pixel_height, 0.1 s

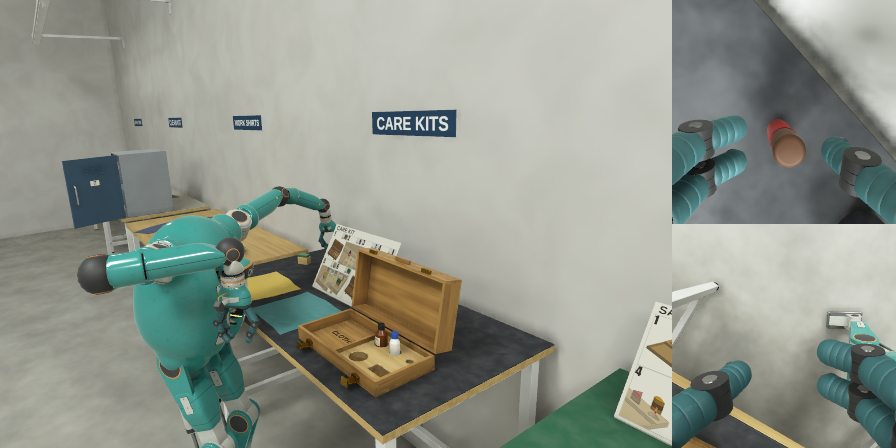R -282 573 1113, 0 100 0, -96 0 29, 39, tips 0 -29 145, 12 28 147, -12 28 147. L -52 698 2338, 15 96 24, 97 -10 -21, 45, tips 0 31 145, 12 -30 146, -12 -30 147. Base. Camera 775, -1 24 97, 100 4 0

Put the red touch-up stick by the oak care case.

R238335203500500500501t500500500i500500500m500500500 L331244077500500500490t500495500i500505500m500505500 B500500500
